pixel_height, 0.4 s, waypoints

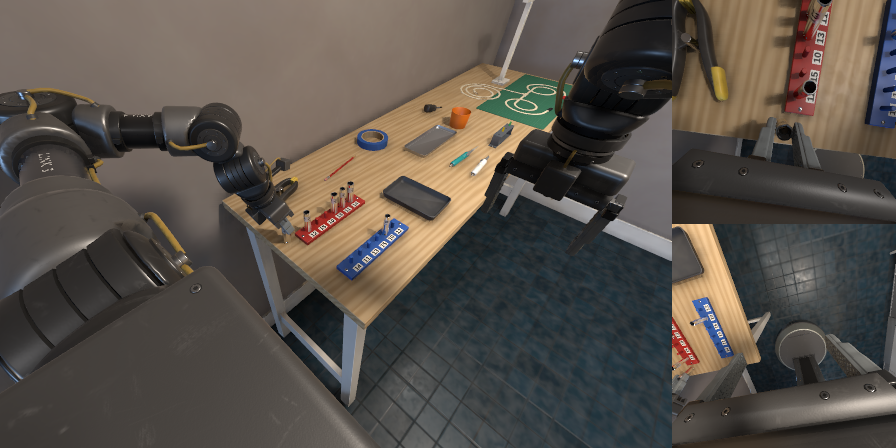R 279 306 304, 0 100 0, 72 0 -70, 110. L -124 517 506, 25 94 23, 67 0 -74, 23. Camera 572, 0 71 70, 100 0 0

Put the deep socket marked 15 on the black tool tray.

R528222267 L284224055500500500477
